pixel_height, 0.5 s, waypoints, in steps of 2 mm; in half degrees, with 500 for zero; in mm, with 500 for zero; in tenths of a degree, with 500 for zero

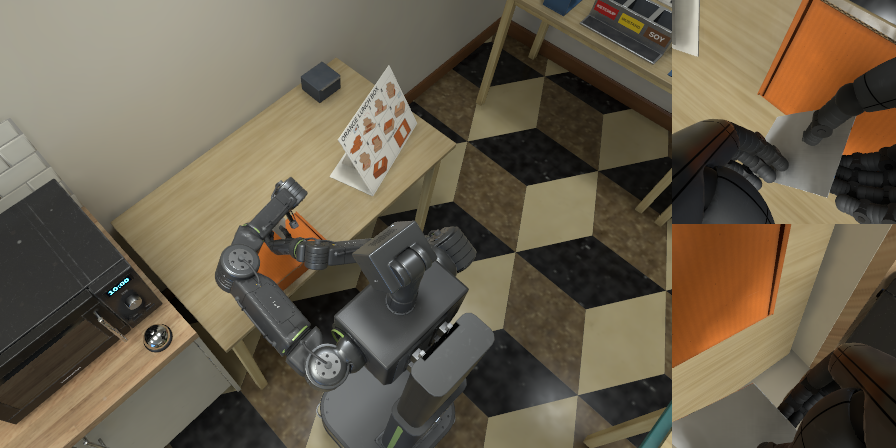R -210 1445 777, -30 23 93, -84 40 -37, 19, tips 13 25 105, 12 57 105, 3 55 106, -11 52 102, -23 54 92. L -236 1408 801, -77 62 -15, -42 -67 -61, 66, tips 12 0 104, 18 -79 105, 3 -79 105, -11 -79 102, -22 -77 91. Base. Camera 2437, -2 87 48, 100 2 0

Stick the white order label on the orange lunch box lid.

R276230496500500500484t500510500i498495500m501488499r500490500l500490500 L267218514500500500499t500500500i500500500m500500500r500499500l499498500 B500500500
